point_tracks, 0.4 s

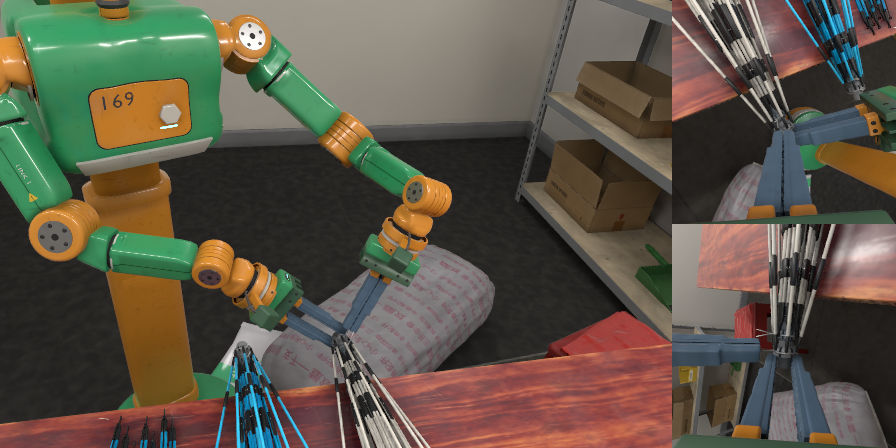R -3 175 855, 75 52 42, -63 74 21, 17. L 26 152 834, -45 84 30, -89 -44 -11, 0. Camera 636, 5 -83 -55
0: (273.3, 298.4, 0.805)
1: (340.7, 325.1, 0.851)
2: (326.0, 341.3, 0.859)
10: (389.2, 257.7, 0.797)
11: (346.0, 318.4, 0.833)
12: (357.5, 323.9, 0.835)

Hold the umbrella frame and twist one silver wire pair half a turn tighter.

0: (273.4, 298.5, 0.805)
1: (337.3, 329.1, 0.853)
2: (329.3, 337.9, 0.857)
10: (389.5, 257.5, 0.798)
11: (343.4, 319.1, 0.826)
12: (359.9, 322.8, 0.841)
